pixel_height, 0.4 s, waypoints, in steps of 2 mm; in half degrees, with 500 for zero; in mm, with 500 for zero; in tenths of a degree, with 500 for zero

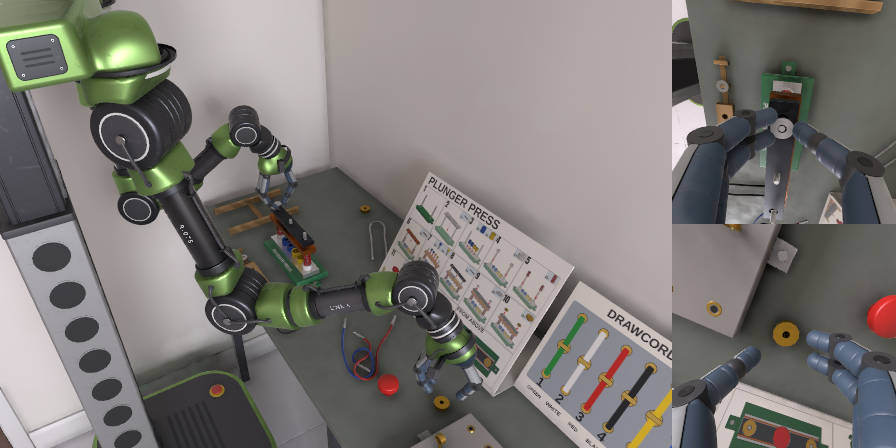R 177 846 674, 0 100 0, -88 0 47, 42, tips 0 -30 145, 12 29 146, -12 29 147. L -179 755 1211, -3 100 -4, 87 5 50, 14, tips 0 17 145, 12 -15 147, -12 -15 147. Base. Camera 1679, -2 57 82, 100 4 0

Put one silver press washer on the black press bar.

R445387417500500500501t500500500i500500500m500500500 L277202459500500500486t500498499i500501500m500502499 B500500500
